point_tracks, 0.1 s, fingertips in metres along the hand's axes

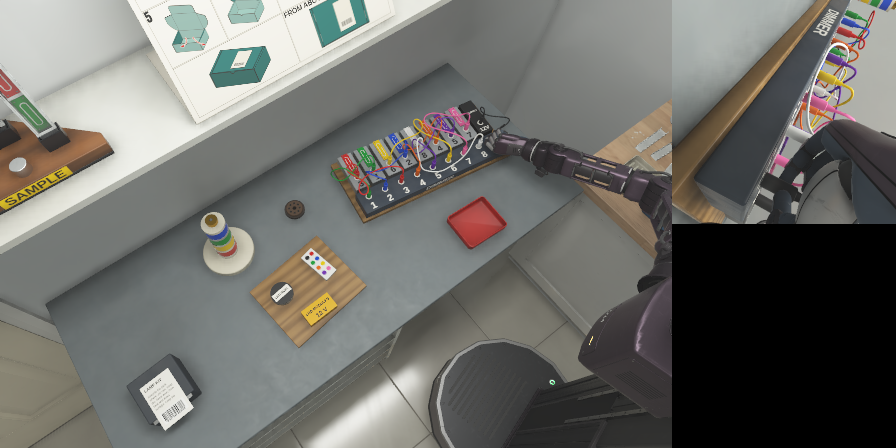R 462 -262 1435, -18 -67 72, -98 19 -8, 0, tips 13 31 90, 15 48 92, 6 38 53, -9 36 47, -19 35 43. Base. Camera 1261, -2 -42 -91
0: (511.5, 156.6, 1.348)
1: (496.6, 132.7, 1.436)
2: (490.0, 133.8, 1.434)
3 thumb: (0.013, 0.031, 0.090)
4 index: (0.015, 0.048, 0.092)
5 middle: (0.006, 0.038, 0.053)
6 ring: (-0.009, 0.036, 0.047)
7 little: (-0.019, 0.035, 0.043)
base: (0.000, 0.000, 0.000)

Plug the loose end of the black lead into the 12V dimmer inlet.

0: (511.7, 155.9, 1.348)
1: (497.0, 132.0, 1.435)
2: (490.4, 133.2, 1.434)
3 thumb: (0.013, 0.030, 0.090)
4 index: (0.015, 0.049, 0.092)
7 little: (-0.018, 0.035, 0.043)
